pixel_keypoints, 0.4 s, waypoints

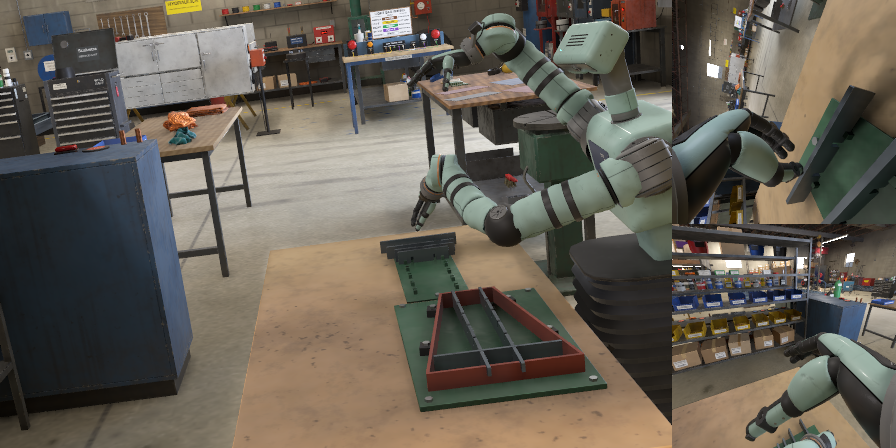R 213 -318 1953, -48 83 -28, -72 -19 67, 81, tips 13 -10 103, 18 89 104, 3 90 105. L 210 2 2178, -33 90 29, 3 32 -95, 15, tips 13 -25 105, 18 -54 105, 4 -53 105. Base. Camera 646, -13 -96 -25

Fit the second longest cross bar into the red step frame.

R613233500608296500574291500 L598460504582526502580518505t500500500i500500500m500500500 B500500500
